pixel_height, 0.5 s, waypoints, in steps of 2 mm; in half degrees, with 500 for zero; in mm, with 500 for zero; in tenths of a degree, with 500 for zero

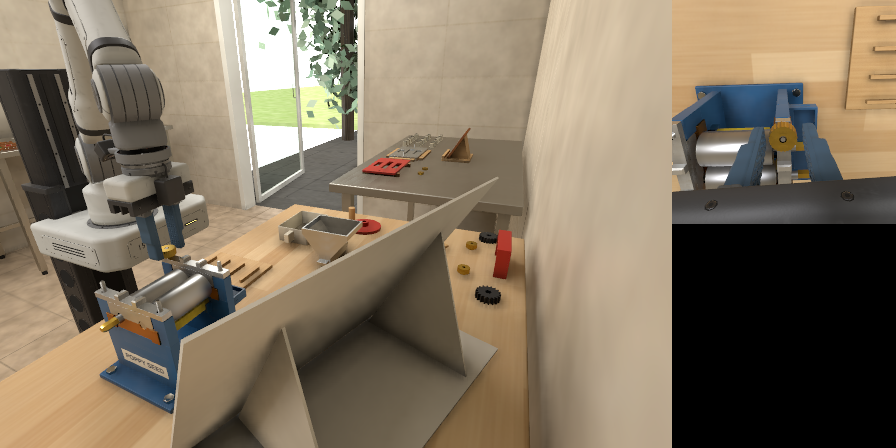R -270 243 493, 0 100 1, 38 -1 93, 33. Base. Camera 1245, -1 39 92, 100 2 0

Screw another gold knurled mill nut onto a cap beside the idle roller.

R161226517500500500500 B500500500
